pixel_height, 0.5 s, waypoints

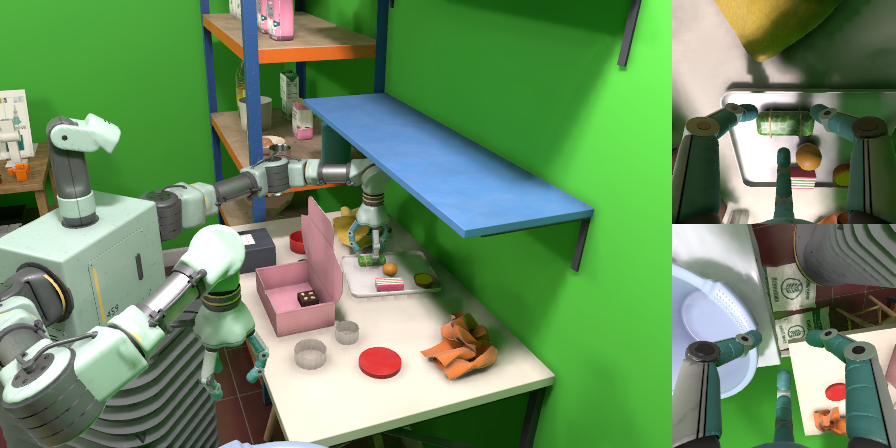R -169 655 744, 0 100 0, 34 0 94, 58, tips 0 -37 146, 32 18 147, -32 18 146. L 111 800 1447, 0 100 0, 78 0 63, 67, tips 0 42 147, 36 -21 146, -36 -21 147. Base. Camera 846, 1 44 90, 100 -1 0

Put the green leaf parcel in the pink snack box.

R228376191t500499500i500500500m500500500 L370253034500497500501t500500500i500500500m500500500 B500500500
